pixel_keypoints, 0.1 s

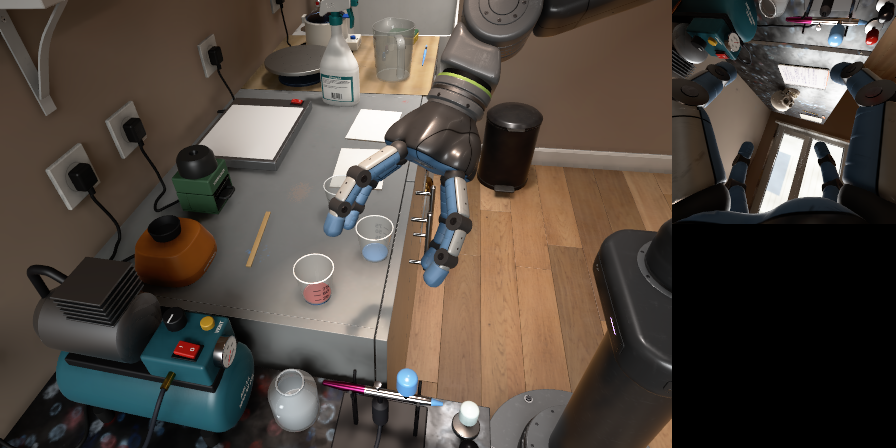R 55 20 479, -43 90 11, 52 34 -79, 130, tips 0 -74 146, 73 0 147, 0 73 147, -73 0 147. Camera 567, -7 -75 -66

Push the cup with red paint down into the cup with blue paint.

R578373549473460509577571633t500500500i500500500m500500500r500500500
